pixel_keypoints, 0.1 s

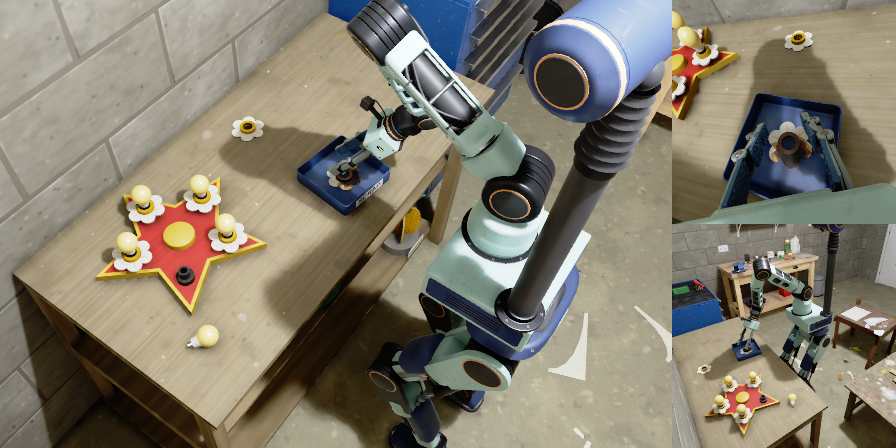R 11 -160 1598, -65 30 69, 26 -77 58, 58. Camera 1260, 3 -59 -81

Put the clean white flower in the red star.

R521358501482402502494366504
